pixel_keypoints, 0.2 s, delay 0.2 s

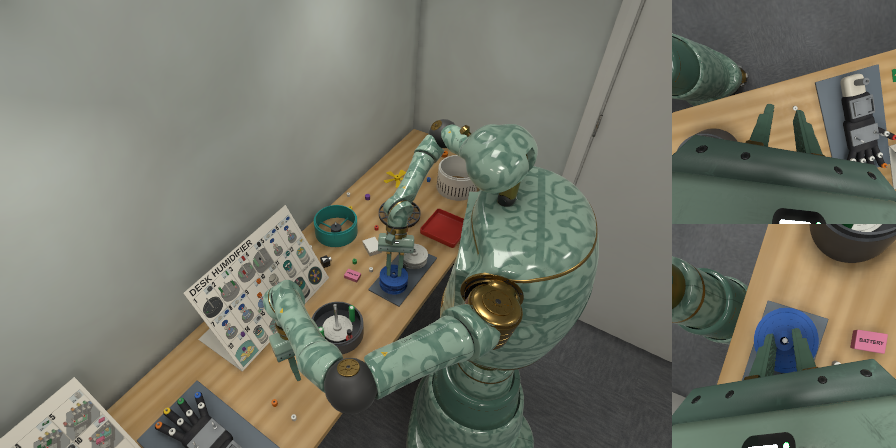R 187 154 1520, -3 96 26, -99 -6 11, 24. L -75 354 1135, 19 89 42, -91 32 -27, 28. Base. Camera 1251, -6 -72 -69

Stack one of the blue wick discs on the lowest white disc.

R559511492559565494553565492 L457659500 B500500500
